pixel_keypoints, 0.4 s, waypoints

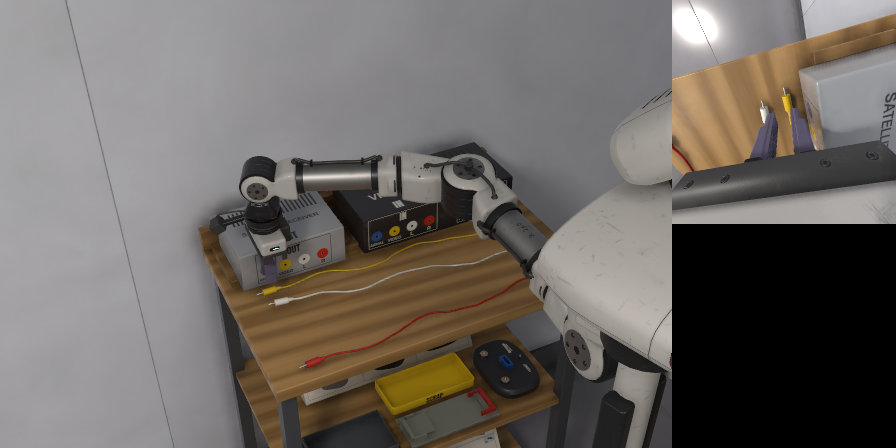R -128 93 1712, 3 76 64, -38 -59 71, 18. Base. Camera 1143, -5 -80 -59

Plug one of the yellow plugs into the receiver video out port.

R429524521437604519429582521 B500500500
